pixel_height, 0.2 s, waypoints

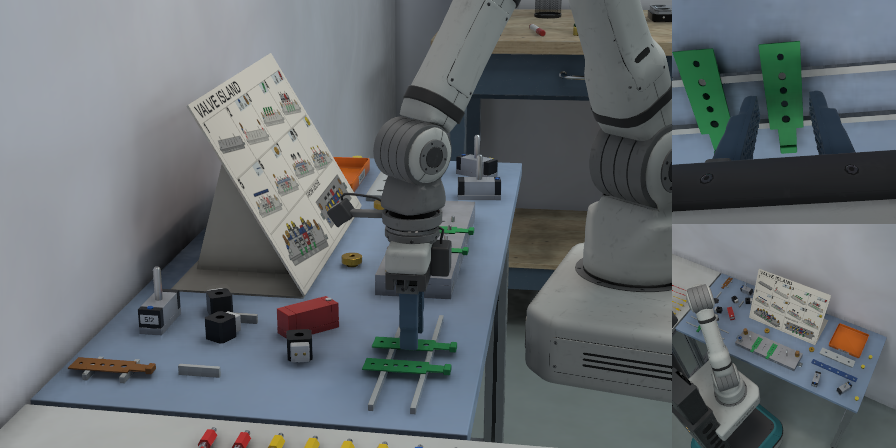R 80 539 1242, 0 100 0, 20 0 98, 40. Camera 566, -1 31 95, 100 2 0

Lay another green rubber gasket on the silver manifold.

R411336019501501499499
